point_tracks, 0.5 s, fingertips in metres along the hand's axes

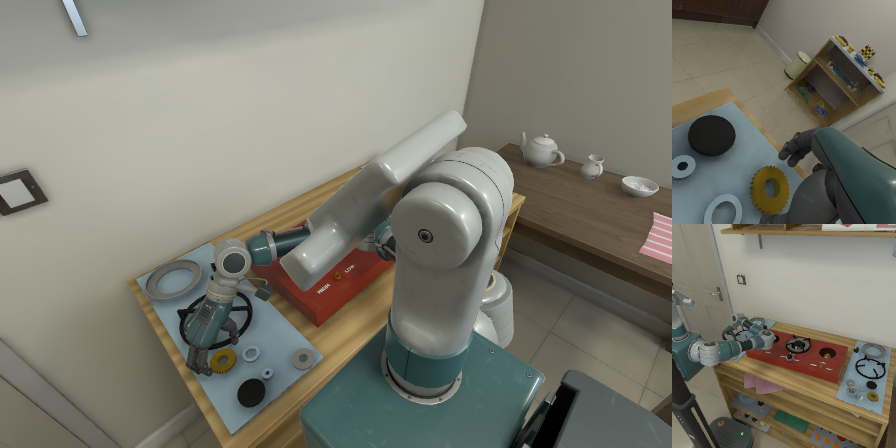R -251 282 731, 3 79 61, -54 52 -66, 65, tips 15 7 124, 24 87 125, 6 86 125, -10 40 66, -21 39 60. Base. Camera 1558, -4 -79 -61
0: (204.7, 318.8, 0.657)
1: (233.9, 338.3, 0.758)
2: (203.8, 368.8, 0.703)
3 thumb: (0.015, 0.007, 0.124)
4 index: (0.024, 0.087, 0.125)
5 middle: (0.006, 0.086, 0.125)
6 ring: (-0.010, 0.040, 0.066)
7 little: (-0.021, 0.039, 0.060)
base: (0.000, 0.000, 0.000)

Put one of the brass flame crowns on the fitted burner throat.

0: (205.4, 320.5, 0.663)
1: (234.5, 340.0, 0.763)
2: (204.6, 370.3, 0.708)
4 index: (0.024, 0.086, 0.125)
5 middle: (0.006, 0.087, 0.125)
